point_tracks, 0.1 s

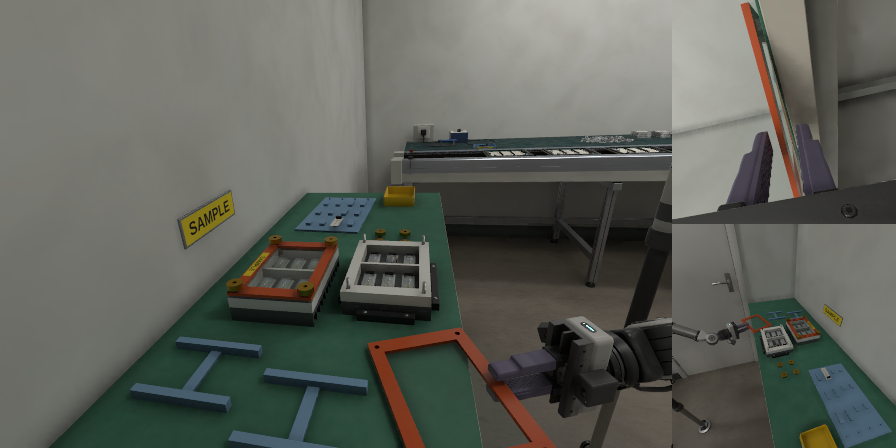R 197 188 424, -98 13 -13, 8 93 36, 22. Base. Camera 346, -6 -93 -36
0: (589.0, 361.7, 0.439)
1: (501.1, 366.3, 0.416)
2: (497.9, 393.2, 0.431)
base: (0.000, 0.000, 0.000)

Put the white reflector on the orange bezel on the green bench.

0: (604.7, 356.7, 0.441)
1: (518.2, 361.1, 0.419)
2: (514.4, 388.0, 0.434)
